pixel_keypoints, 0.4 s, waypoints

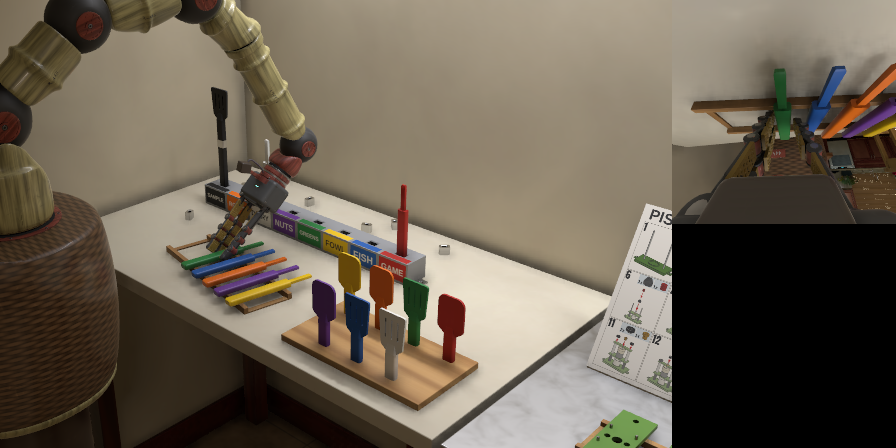R -240 53 1942, -57 81 -8, 58 34 -74, 30. Base. Camera 889, 0 -91 -42

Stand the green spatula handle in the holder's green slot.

R420469500385534494389539505
